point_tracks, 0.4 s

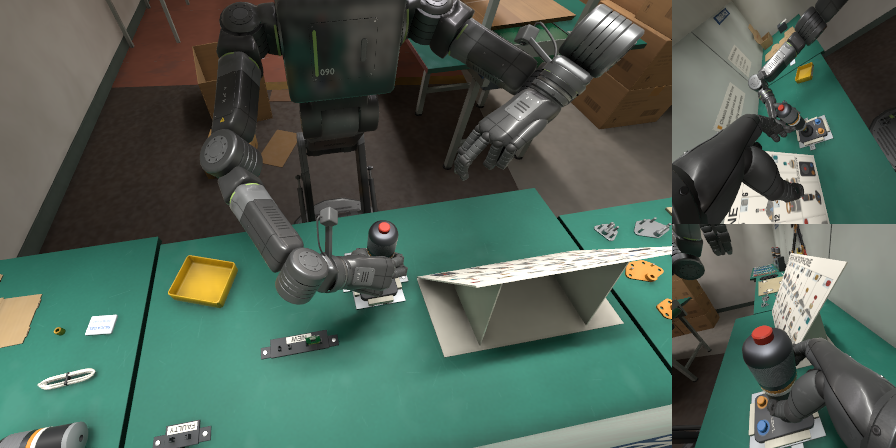R 93 69 686, 24 -13 96, 95 23 -20, 52, tips 15 13 125, 24 79 126, 6 80 126, -10 42 56, -22 42 51. L 268 -112 588, 2 59 81, 91 -35 23, 75, tips 15 -2 124, 23 -92 125, 6 -92 125, -10 -40 66, -22 -39 59. Base. Camera 734, -2 -59 -81
0: (371.3, 270.6, 0.571)
1: (362.3, 250.9, 0.694)
2: (395.2, 259.5, 0.679)
3: (0.015, 0.013, 0.125)
4: (0.024, 0.079, 0.126)
5: (0.006, 0.080, 0.126)
6: (-0.010, 0.042, 0.056)
7: (-0.022, 0.042, 0.051)
10: (509.0, 103.2, 0.491)
11: (502.1, 153.8, 0.600)
12: (460.2, 169.8, 0.577)
13: (0.015, -0.002, 0.124)
14: (0.023, -0.092, 0.125)
15: (0.006, -0.092, 0.125)
16: (-0.010, -0.040, 0.066)
17: (-0.022, -0.039, 0.059)
base: (0.000, 0.000, 0.000)

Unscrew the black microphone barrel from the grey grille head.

0: (371.9, 270.3, 0.571)
1: (360.0, 250.3, 0.695)
2: (397.0, 259.3, 0.679)
3: (0.015, 0.008, 0.125)
4: (0.024, 0.085, 0.126)
5: (0.006, 0.085, 0.126)
6: (-0.010, 0.041, 0.058)
7: (-0.022, 0.041, 0.053)
10: (508.4, 102.8, 0.492)
11: (501.7, 153.3, 0.600)
12: (459.7, 169.4, 0.577)
13: (0.015, -0.001, 0.124)
17: (-0.021, -0.039, 0.059)
